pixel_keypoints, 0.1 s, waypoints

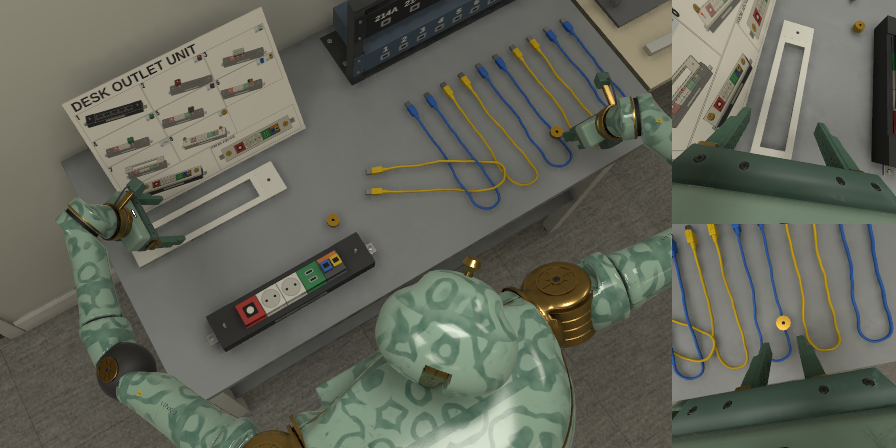R 505 -194 1492, -18 -1 98, 86 -48 16, 36. L -340 -8 1435, 51 -3 86, 52 81 -28, 89. Base. Camera 1430, -1 -33 -94

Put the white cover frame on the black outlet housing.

R770348500728370500749351500 L293491506 B500500500
